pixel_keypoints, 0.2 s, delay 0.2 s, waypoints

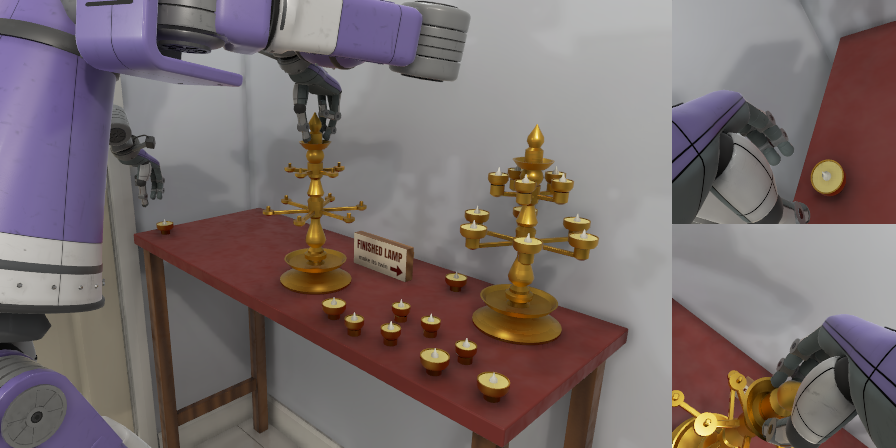R -39 -169 1038, -1 96 29, 66 -22 72, 29, tips 14 24 124, 24 68 125, 6 68 125, -10 41 62. L -458 -66 1372, 0 94 33, -13 33 -94, 46, tips 15 -16 125, 24 -78 125, 6 -77 125, -10 -40 66. Base. Camera 431, 1 -96 -29

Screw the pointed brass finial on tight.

R478265500478367491477361507t500499500i500500500m499500500r500499504 L310388500309465500321454500t500500500i500500500m500500500r500500499 B499500500
